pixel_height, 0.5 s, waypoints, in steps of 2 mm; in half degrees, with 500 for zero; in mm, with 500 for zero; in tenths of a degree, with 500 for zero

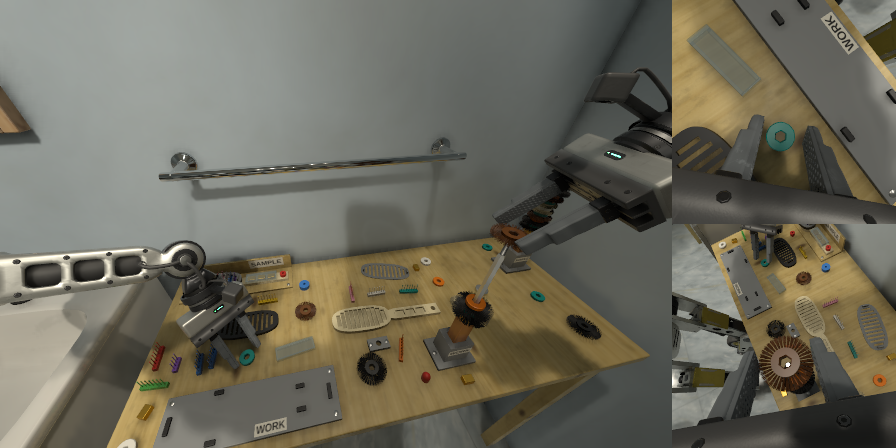R 229 174 236, -67 74 5, 8 0 100, 48. L -176 454 223, 40 87 -30, -61 0 -79, 38. Base. Camera 1247, 0 58 82, 100 0 0

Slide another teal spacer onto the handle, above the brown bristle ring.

R500257511500500500498 L245355388500503500487 B500500500
